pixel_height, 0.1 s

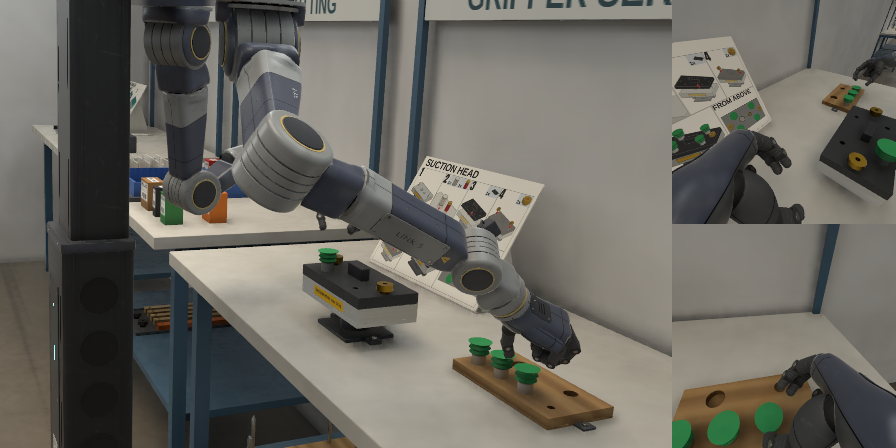R 319 426 1154, 4 84 55, 100 0 -7, 51, tips 15 14 124, 24 80 125, 6 80 125, -10 40 66, -21 39 60. L 25 364 1688, -9 80 -60, -99 0 15, 44, tips 15 -18 124, 23 -76 125, 6 -76 125, -10 -40 66, -22 -39 60. Base. Camera 514, 1 21 98, 100 -6 0

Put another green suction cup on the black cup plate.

R531353085500500500501t500500500i500500500m500499500r500500499l499500500 L336225149500500500499t500500500i501500499m500499500r500500500l500500500 B500500500
